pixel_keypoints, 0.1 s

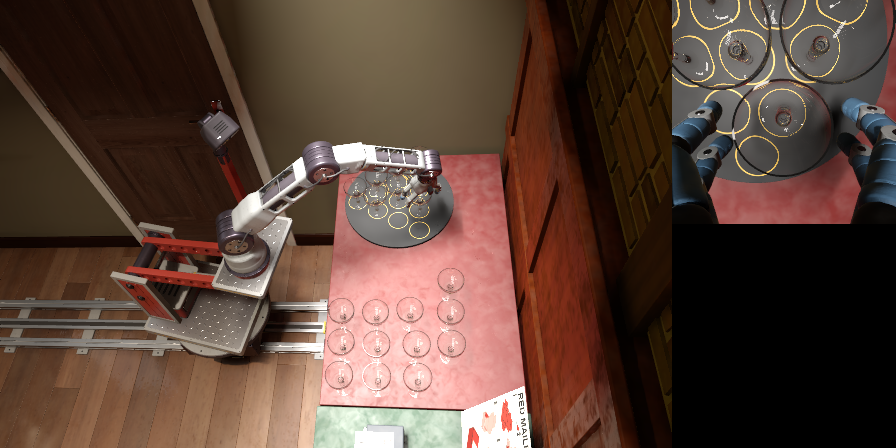R 317 -113 2135, 1 35 94, 90 -42 14, 108, tips 19 -64 147, 18 60 147, -18 61 147, -18 -60 147. Base. Camera 1852, -13 -55 -82

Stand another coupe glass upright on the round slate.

R588436490567465491600444490t500499500i500503500m500503500r500497500
